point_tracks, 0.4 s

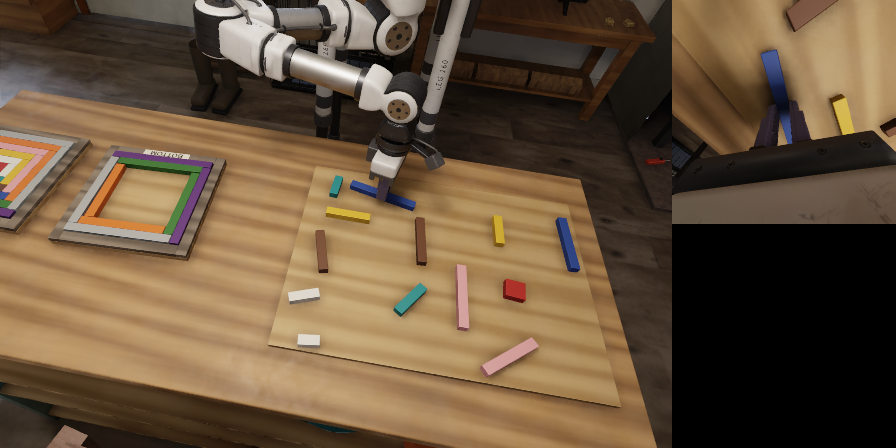R 100 -70 834, -6 61 79, -40 71 -58, 16. Base. Camera 641, 6 -61 -79
0: (392.6, 145.3, 0.739)
1: (385.7, 183.7, 0.844)
2: (380.0, 195.2, 0.823)
base: (0.000, 0.000, 0.000)

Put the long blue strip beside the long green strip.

0: (388.0, 133.5, 0.719)
1: (380.8, 175.6, 0.822)
2: (376.3, 184.6, 0.805)
